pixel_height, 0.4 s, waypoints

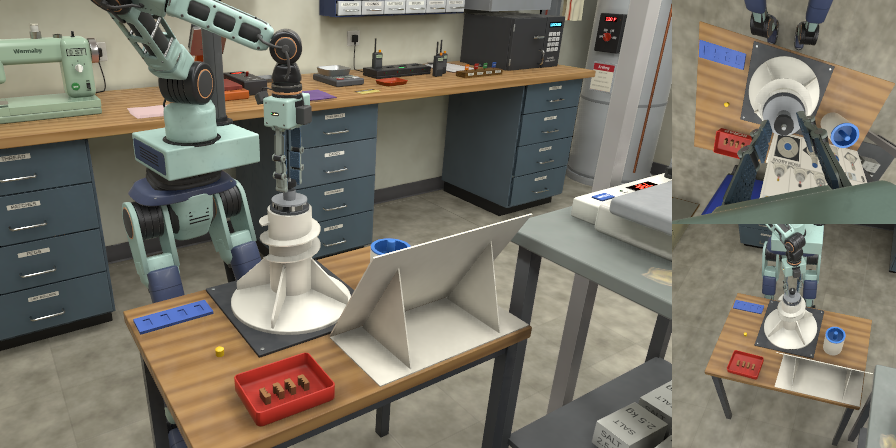R -99 424 1216, 0 100 0, 46 0 89, 46. Base. Camera 737, 1 40 92, 100 -1 0

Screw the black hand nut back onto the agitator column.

R288177313500500501454 B500500500
